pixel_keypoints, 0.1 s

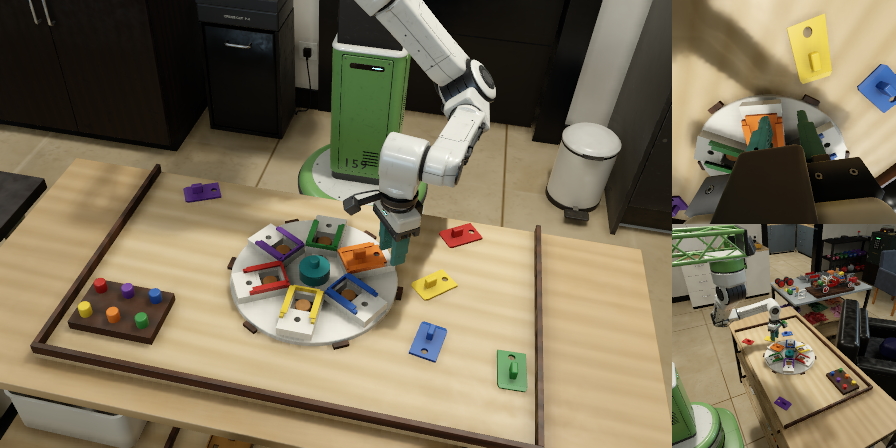R 108 52 1282, -2 74 67, 40 62 -67, 36. Base. Camera 986, 3 -74 -67

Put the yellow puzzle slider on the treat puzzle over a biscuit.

R585486500570542499587569500 B500500500
